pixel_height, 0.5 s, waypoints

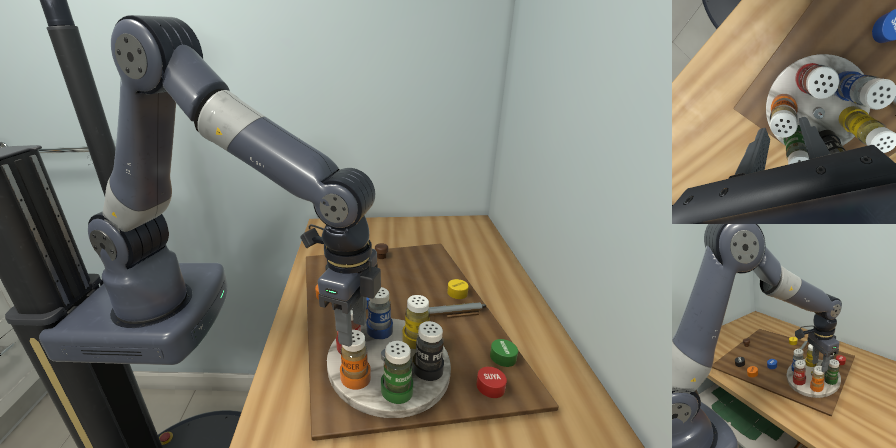R 2 413 480, 1 100 0, 47 0 89, 43. Base. Camera 556, -3 43 90, 100 6 0

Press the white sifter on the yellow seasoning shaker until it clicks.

R352326144500500500457 B500500500
